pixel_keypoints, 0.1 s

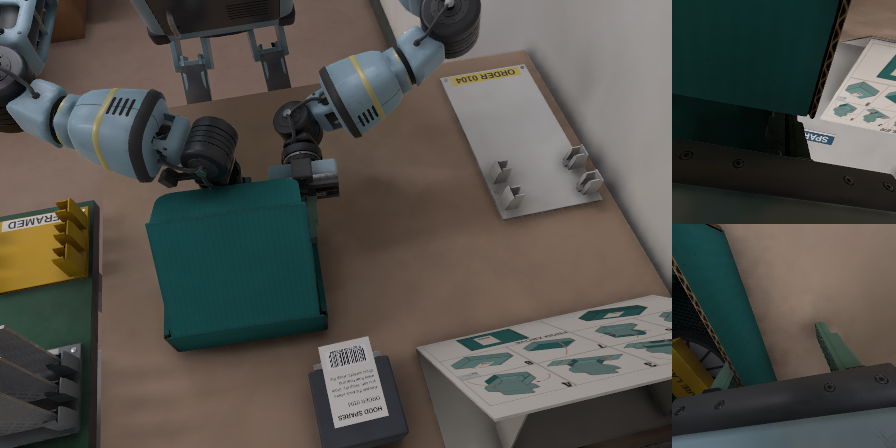R -179 0 894, 1 52 85, -16 -84 52, 71. L -41 16 775, 12 89 -45, 99 -12 1, 2. Base. Camera 799, 0 -50 -87

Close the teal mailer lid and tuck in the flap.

R388450496403541497399474499 L466418503478512502467514502 B500500500
